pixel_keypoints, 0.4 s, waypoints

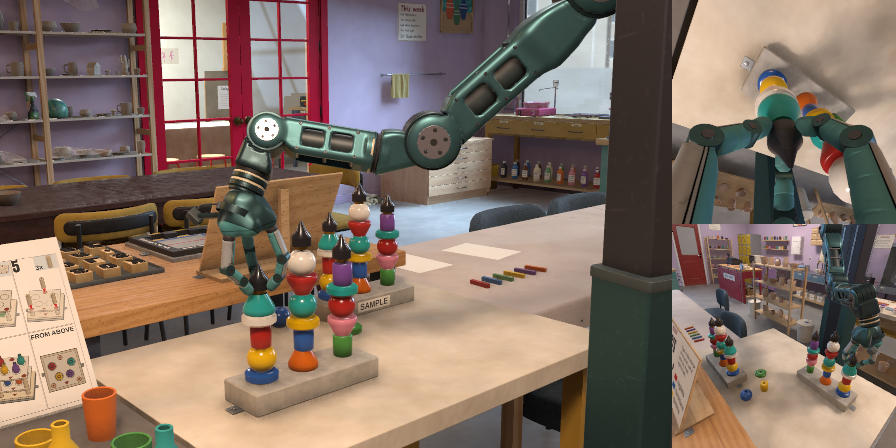R -128 96 1303, 14 94 30, 70 -31 64, 26, tips 0 -22 151, 18 11 152, -18 11 152. Base. Camera 549, -1 -98 -19

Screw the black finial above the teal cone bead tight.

R406481507412588509430581491t500529483i466480473m536479470
